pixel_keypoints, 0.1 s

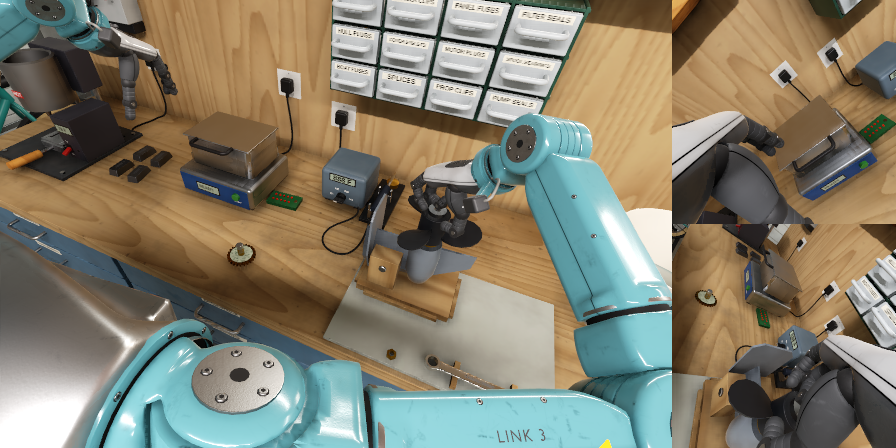R 163 -6 585, -3 72 70, -48 -62 62, 24, tips 17 20 107, 16 74 107, 6 44 74. L -353 -237 669, -4 72 69, -29 65 -70, 96, tips 15 12 123, 21 -106 124, 4 -106 125. Base. Camera 643, 4 -72 -69

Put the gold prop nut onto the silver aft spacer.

R603447466593548468576521471t499499500i500501500m500500500 L293211501295334501335297500 B500500500
